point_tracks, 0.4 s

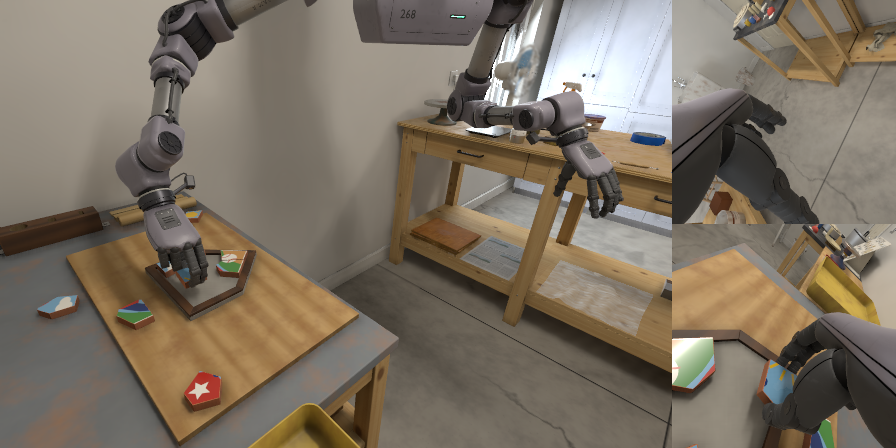R -289 96 702, -4 89 44, 71 34 -62, 42, tips 15 18 124, 23 74 126, 5 75 125, -12 42 56, -28 40 51. L 576 -53 846, 15 85 51, -28 -46 85, 96, tips 15 12 123, 26 -105 124, 5 -106 125, -16 -106 122, -40 -102 103. Base. Camera 485, 3 -89 -46
0: (179.8, 216.6, 0.648)
1: (182.3, 264.9, 0.721)
2: (196.5, 278.1, 0.682)
3: (0.015, 0.018, 0.124)
4: (0.023, 0.074, 0.126)
5: (0.005, 0.075, 0.125)
6: (-0.012, 0.042, 0.056)
7: (-0.028, 0.040, 0.051)
10: (586.7, 153.1, 0.785)
11: (556.8, 191.4, 0.895)
12: (598.3, 211.1, 0.797)
13: (0.015, 0.012, 0.123)
14: (0.026, -0.105, 0.124)
15: (0.005, -0.106, 0.125)
16: (-0.016, -0.106, 0.122)
17: (-0.040, -0.102, 0.103)
base: (0.000, 0.000, 0.000)

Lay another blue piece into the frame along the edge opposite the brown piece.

0: (174.4, 221.0, 0.662)
1: (178.5, 269.7, 0.729)
2: (191.5, 278.5, 0.703)
3: (0.016, 0.030, 0.123)
4: (0.022, 0.068, 0.125)
5: (0.005, 0.068, 0.124)
7: (-0.027, 0.040, 0.051)
10: (586.8, 153.0, 0.785)
11: (556.9, 191.4, 0.895)
12: (598.4, 211.0, 0.797)
